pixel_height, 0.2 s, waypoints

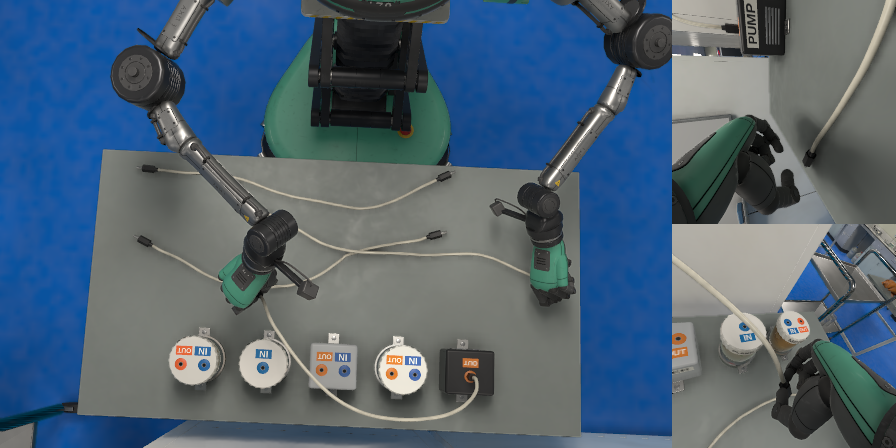R -116 1312 76, 16 99 -1, -74 11 -66, 3, tips 18 34 107, 18 58 108, 7 45 62, -10 43 55, -22 42 51. L 475 1431 100, 68 68 -26, 36 0 93, 14, tips 17 -26 106, 17 -67 108, 6 -43 74, -10 -40 66, -22 -39 60. Base. Camera 1474, 2 99 15, 100 -2 0

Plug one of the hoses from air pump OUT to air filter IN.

R267310178489503486497t500511494i502489494m500500501r500500500l501500500 L562284044500500500501t500500500i500500501m500500499r500500500l500500500 B500500500
